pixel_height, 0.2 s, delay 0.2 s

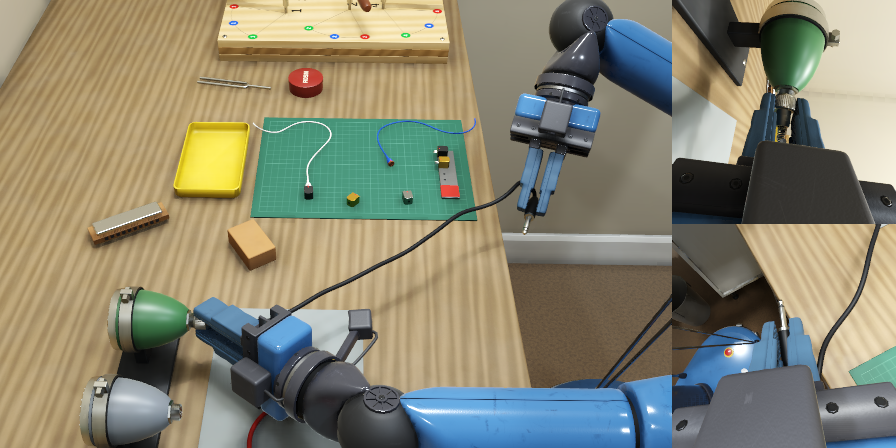R 238 627 679, -27 64 -71, -93 0 36, 11. L -127 636 506, -75 13 64, 1 -98 21, 18. Base. Camera 709, 0 70 72, 100 0 0

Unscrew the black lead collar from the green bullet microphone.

R533201081500500500489 L211318073502500499515 B500500500
